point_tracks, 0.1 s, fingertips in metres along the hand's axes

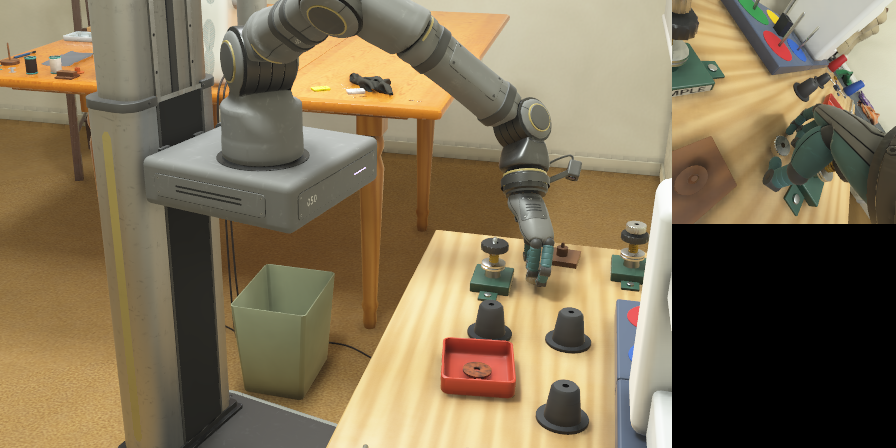R 272 75 1226, 1 92 38, -2 38 -92, 25, tips 13 14 91, 13 65 91, 5 37 63. Base. Camera 544, 0 -92 -38
0: (541.1, 196.0, 1.180)
1: (531.2, 271.2, 1.247)
2: (537.3, 285.5, 1.206)
3 thumb: (0.013, 0.014, 0.091)
4 index: (0.013, 0.065, 0.091)
5 middle: (0.005, 0.037, 0.063)
base: (0.000, 0.000, 0.000)

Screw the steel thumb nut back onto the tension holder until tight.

0: (540.7, 198.3, 1.181)
1: (530.9, 273.4, 1.247)
2: (537.0, 287.8, 1.206)
